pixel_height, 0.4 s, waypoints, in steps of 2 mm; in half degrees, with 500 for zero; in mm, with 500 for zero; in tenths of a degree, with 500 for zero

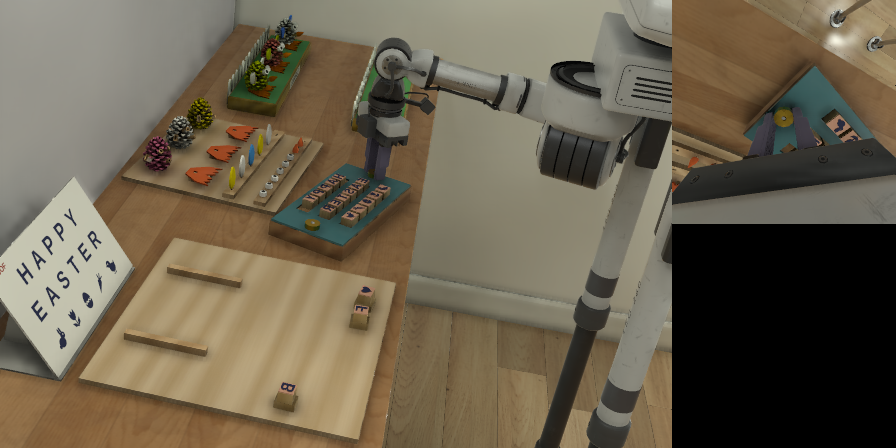R 180 812 1722, 0 100 0, 50 0 -86, 25. Base. Camera 1661, 6 48 88, 99 -13 0

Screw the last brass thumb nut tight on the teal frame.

R374169423500516500515 B500500500
